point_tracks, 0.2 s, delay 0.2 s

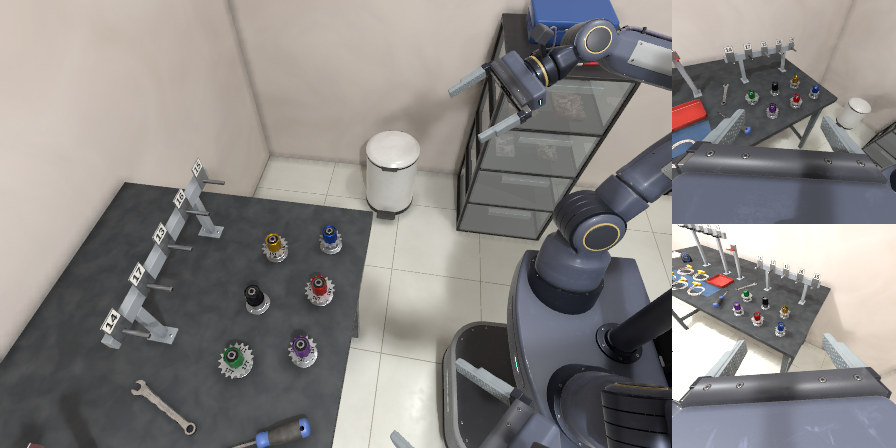R 257 -215 747, -83 48 28, -34 -84 43, 110. L 120 218 468, -58 -26 77, 74 -57 36, 110. Camera 825, -6 -59 -81
0: (529.4, 75.2, 0.713)
1: (485.7, 136.7, 0.719)
2: (453.0, 88.3, 0.774)
10: (530.6, 480.4, 0.376)
11: (467.0, 365.7, 0.492)
12: (397.7, 445.7, 0.445)

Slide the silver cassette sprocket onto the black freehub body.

0: (537.9, 52.7, 0.677)
1: (491.8, 117.6, 0.683)
2: (457.1, 68.2, 0.739)
10: (548.1, 477.8, 0.340)
11: (475.0, 354.6, 0.456)
12: (400.5, 440.4, 0.409)
